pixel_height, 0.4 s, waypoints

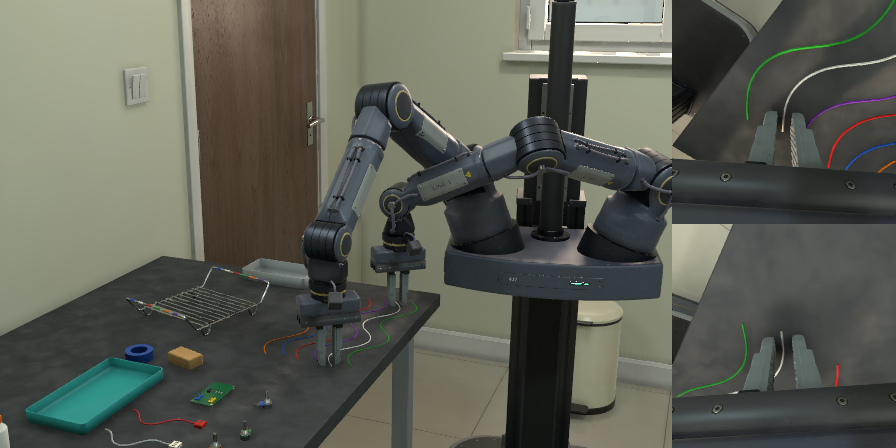R -19 665 1440, 0 100 0, -97 0 -24, 16. L 128 665 1733, 0 100 0, -97 0 -24, 13. Camera 677, 0 27 96, 100 1 0

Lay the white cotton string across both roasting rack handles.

R328357011500500500484 L397299010500500500487
